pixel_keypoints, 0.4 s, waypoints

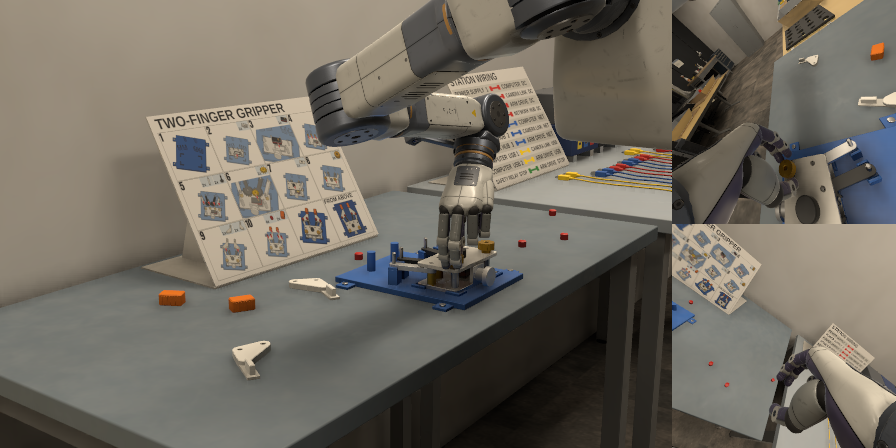R 515 -293 1591, 2 97 24, -72 -15 67, 33, tips 15 23 124, 24 71 125, 7 70 125, -10 40 66, -21 39 60. L 180 48 1335, 1 97 24, 31 -23 92, 30, tips 15 -25 124, 24 -70 126, 6 -69 125, -10 -40 66, -21 -39 59. Base. Camera 1233, -2 -97 -24

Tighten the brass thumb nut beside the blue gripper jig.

R786155500t500500500r500500500l501500499 L619431500619541497615551504t500495500i500506500m500505500r500500499l500500500 B500500500
